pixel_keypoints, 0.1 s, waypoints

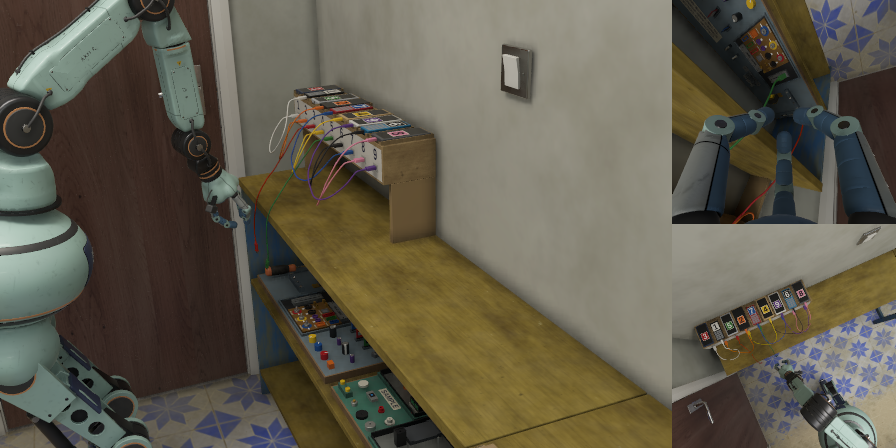R -243 -14 1928, 38 71 60, -76 -13 64, 25, tips 0 -21 147, 17 10 147, -18 10 147. Base. Camera 1460, -5 -93 -37

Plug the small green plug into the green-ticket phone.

R384449505414501503400497506t500500500i500500500m500500500 B500500500
